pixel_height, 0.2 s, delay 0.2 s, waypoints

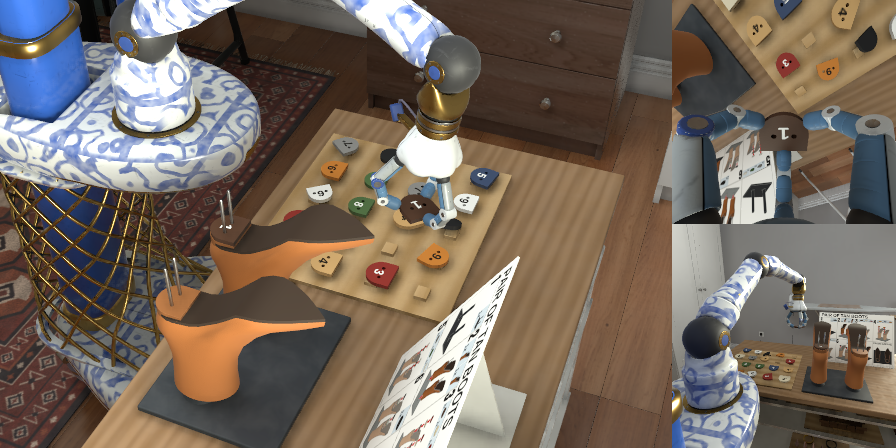R 102 898 1045, -14 99 2, 99 14 0, 46, tips 0 -31 133, 27 16 133, -27 16 133. Base. Camera 1100, -1 66 75, 100 2 0

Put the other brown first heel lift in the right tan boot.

R380176284500477495486t500502499i497498499m503498499 B501500500
